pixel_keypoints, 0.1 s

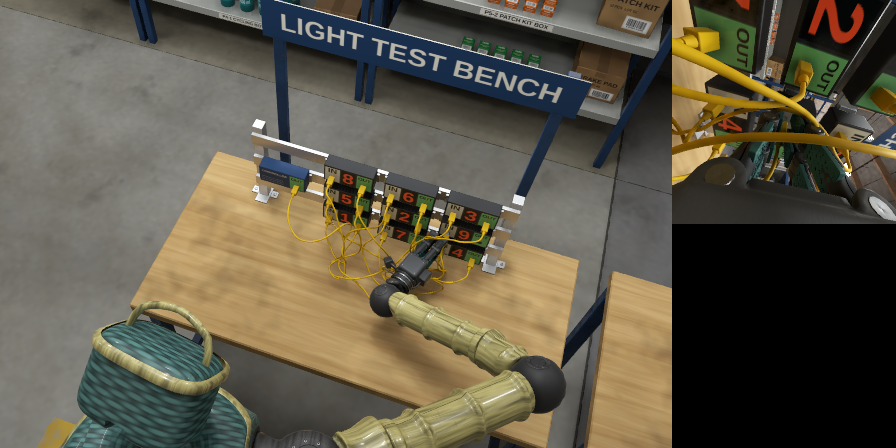R 274 50 1863, 63 -65 44, 3 -54 -84, 12. Base. Camera 2591, 3 -54 -84

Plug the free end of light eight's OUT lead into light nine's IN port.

R573568502599527500599520504 B500500500
